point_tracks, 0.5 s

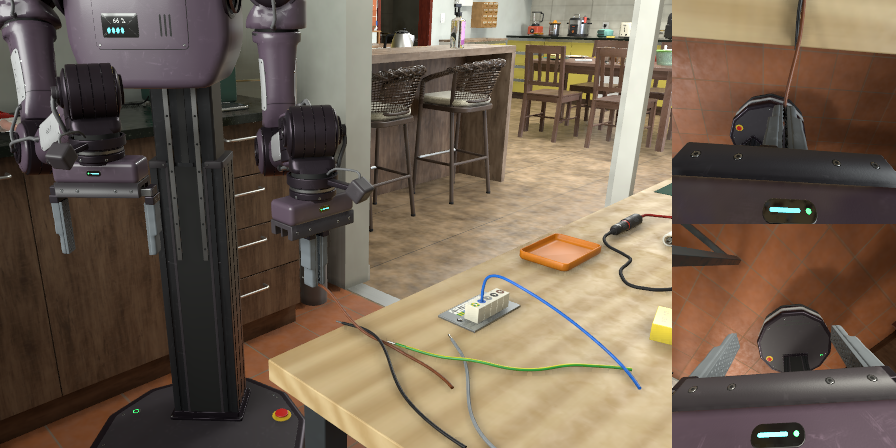R -310 28 843, 0 94 33, -100 -1 4, 110. L -30 75 873, 1 95 32, -75 22 -63, 3. Camera 1222, 0 -94 -33
0: (99.0, 157.9, 0.803)
1: (156.7, 243.7, 0.840)
2: (63.9, 242.4, 0.846)
10: (311.8, 194.5, 0.834)
11: (307.5, 277.4, 0.866)
12: (319.8, 273.0, 0.880)

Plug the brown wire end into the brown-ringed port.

0: (98.9, 158.1, 0.803)
1: (156.6, 244.0, 0.840)
2: (63.8, 242.7, 0.845)
10: (332.3, 146.0, 0.856)
11: (355.6, 228.5, 0.844)
12: (365.8, 225.2, 0.856)
